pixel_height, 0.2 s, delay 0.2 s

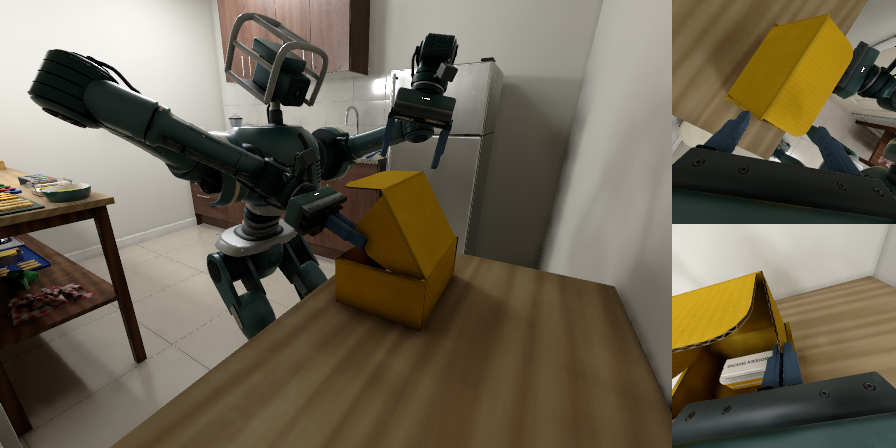R 40 187 454, 77 39 -50, -55 1 -84, 2. L 146 72 606, -26 92 -29, -96 -20 20, 91. Base. Camera 313, 0 33 94, 100 0 0

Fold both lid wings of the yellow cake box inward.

R360239126501500500498 L405166228499531514500 B500500500
